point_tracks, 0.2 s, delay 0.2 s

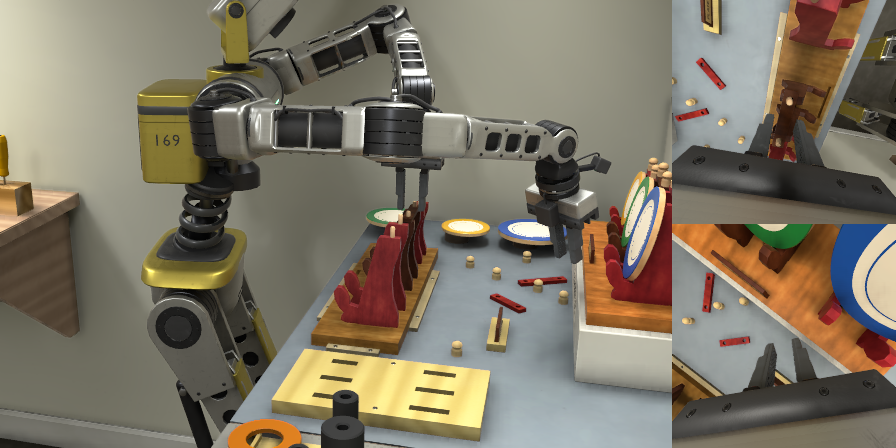R 391 48 1426, 25 85 47, 58 26 -77, 23. L 142 -39 1590, 0 95 31, -97 -9 25, 28. Base. Camera 640, 0 -95 -31
0: (558.4, 189.7, 1.369)
1: (557.0, 247.7, 1.443)
2: (577.4, 255.0, 1.410)
10: (412.6, 139.6, 1.553)
11: (397.8, 201.3, 1.596)
12: (423.3, 203.3, 1.584)
base: (0.000, 0.000, 0.000)

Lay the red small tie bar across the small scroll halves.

0: (558.1, 190.0, 1.370)
1: (556.7, 247.9, 1.443)
2: (577.1, 255.3, 1.410)
10: (439.2, 138.8, 1.541)
11: (421.8, 201.6, 1.580)
12: (451.2, 202.5, 1.575)
